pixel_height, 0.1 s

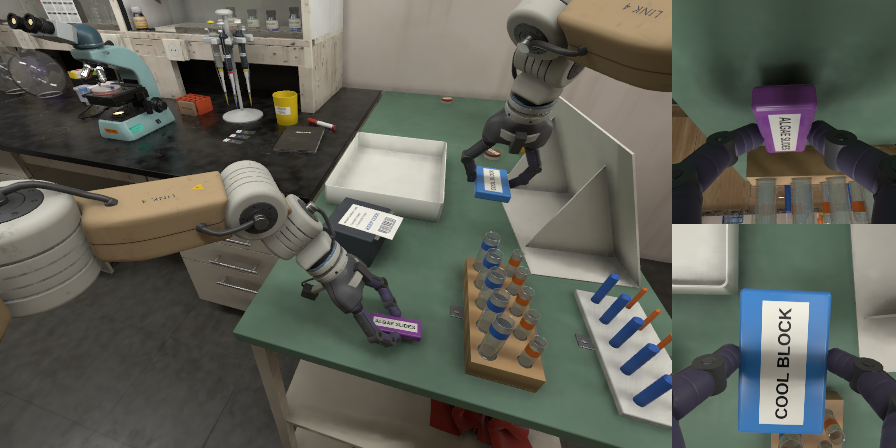R 291 289 500, 10 94 32, 95 0 -31, 52, tips 0 -35 146, 0 34 146. L 92 434 289, 65 75 -13, 20 0 98, 26, tips 0 23 146, 0 -20 146. Base. Head -3 38. Camera 462, 0 62 78, 100 0 0

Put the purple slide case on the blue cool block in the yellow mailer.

R492178174500500500485t500517496i500476494 L387307066500500500485t500485495i500522491 B500500500 E501500
